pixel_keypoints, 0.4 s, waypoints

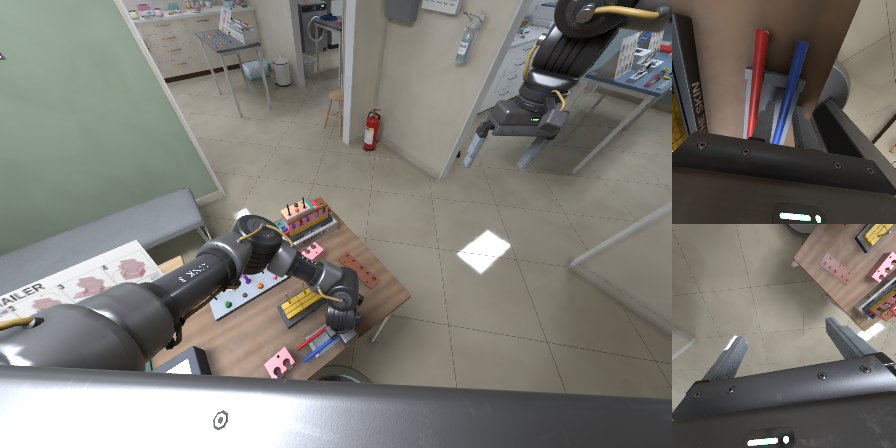R 358 -140 500, 0 62 78, -100 -3 3, 110. L 13 356 735, 0 62 78, 58 64 -51, 25. Base. Camera 1620, 0 -62 -78

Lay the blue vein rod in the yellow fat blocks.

R695323500 L504645500505664509501656491 B500500500
